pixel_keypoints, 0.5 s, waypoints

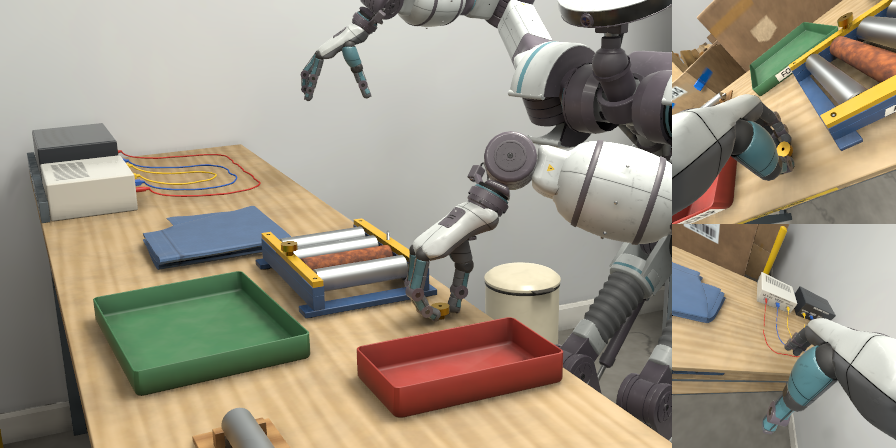R 3 -323 2270, 5 96 28, -99 2 11, 119, tips 21 -14 152, 30 130 154, 6 130 155. L 170 128 1475, 5 96 28, 91 -16 38, 23, tips 22 -37 153, 34 -82 154, 8 -80 154. Base. Camera 575, -4 -96 -29

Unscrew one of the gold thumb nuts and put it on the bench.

R498229500t500500500 L603512500621613502588624498t500511500i500492500m500491500 B500500500
